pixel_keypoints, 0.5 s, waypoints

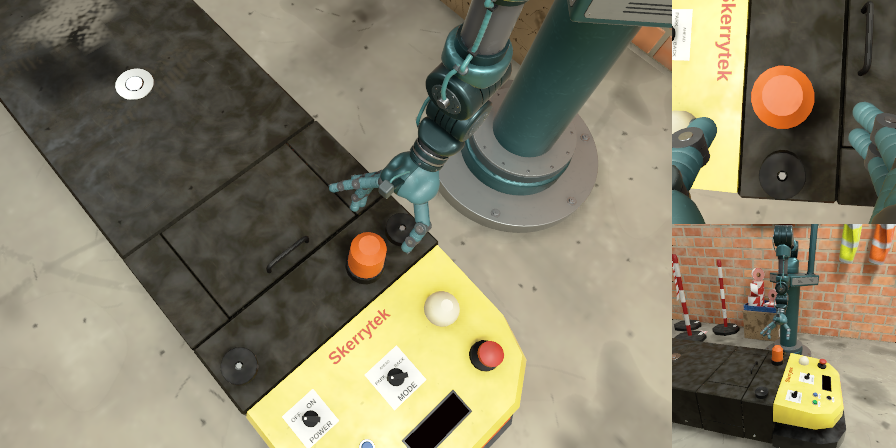R 85 -4 962, -40 68 61, -71 -65 26, 99, tips 0 -60 145, 35 102 129, 12 57 147, -12 58 147, -35 100 132. Camera 1350, 3 -39 -92

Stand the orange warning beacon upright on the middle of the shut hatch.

R561469574554564571512508566t500505500i500499501m500494500r500493500l500503497
